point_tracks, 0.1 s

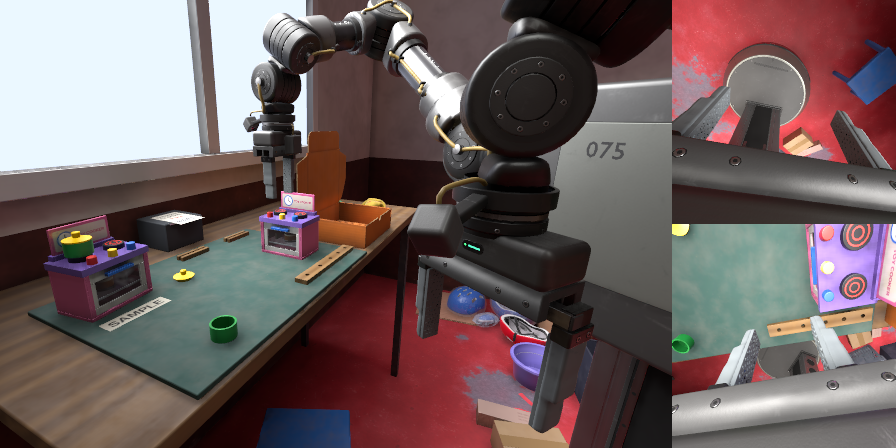R -118 -72 722, -1 96 29, 41 -26 88, 56. L 120 116 292, -2 96 28, -46 -26 85, 110. Camera 1122, 2 -96 -28
0: (277.2, 130.0, 0.687)
1: (268.9, 192.0, 0.688)
2: (288.8, 185.9, 0.755)
10: (496.6, 224.3, 0.258)
11: (424.0, 320.8, 0.347)
12: (551.5, 414.9, 0.236)

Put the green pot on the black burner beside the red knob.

0: (266.9, 146.8, 0.638)
1: (257.8, 213.5, 0.637)
2: (279.3, 205.2, 0.705)
10: (496.6, 224.5, 0.258)
11: (423.9, 320.9, 0.347)
12: (551.3, 415.1, 0.236)
